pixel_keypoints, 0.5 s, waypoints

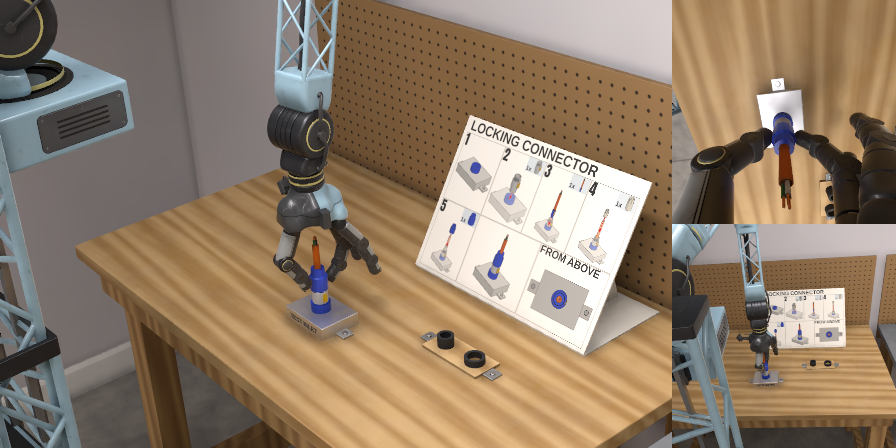R -31 87 1949, 9 87 49, 88 -30 36, 26, tips 0 -26 175, 30 94 176, 0 23 178, -30 95 176. Camera 1071, -8 -88 -46

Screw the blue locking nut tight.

R473481501475569509489575491t500517494i500501500m500475490r500500500
